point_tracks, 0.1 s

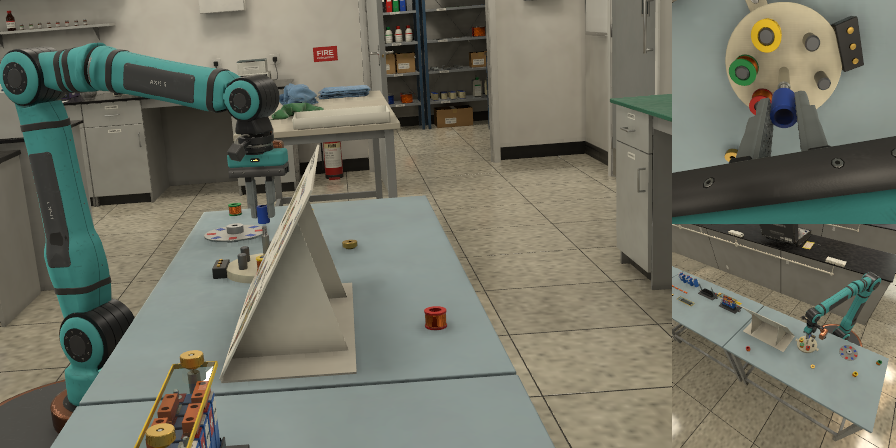R -144 -25 1736, 7 97 23, -99 4 16, 22. Base. Camera 488, -8 -97 -23
0: (256.2, 150.2, 1.709)
1: (272.4, 209.9, 1.733)
2: (251.6, 210.7, 1.740)
base: (0.000, 0.000, 0.000)

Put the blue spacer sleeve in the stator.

0: (256.1, 152.4, 1.709)
1: (266.8, 212.2, 1.735)
2: (257.0, 212.6, 1.739)
